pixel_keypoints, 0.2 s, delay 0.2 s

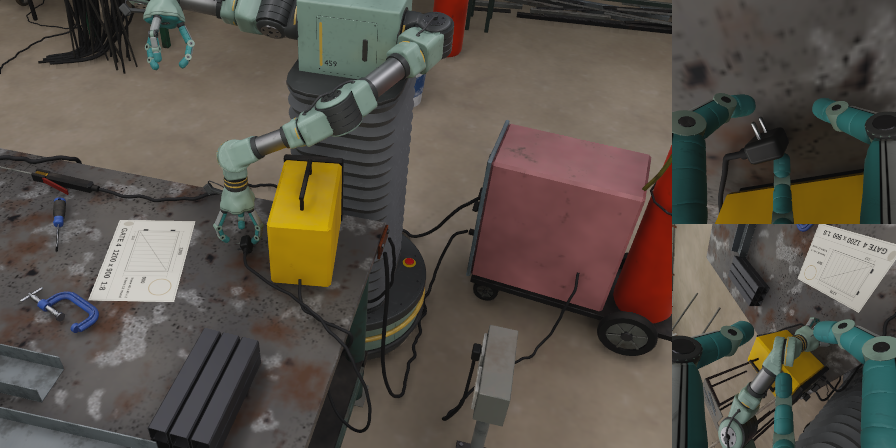R -406 -387 1634, 2 100 -3, 18 3 98, 62, tips 0 -39 147, 34 19 146, -34 19 147. L -253 25 1821, -1 81 59, -4 -59 81, 65, tips 0 37 146, 35 -17 146, -37 -24 147. Camera 2003, 1 -75 -66

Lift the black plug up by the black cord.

R329181500321249498338263502t500501500i500500500m500500500 L401455497408501494398525497t500502501i499499501m504505500
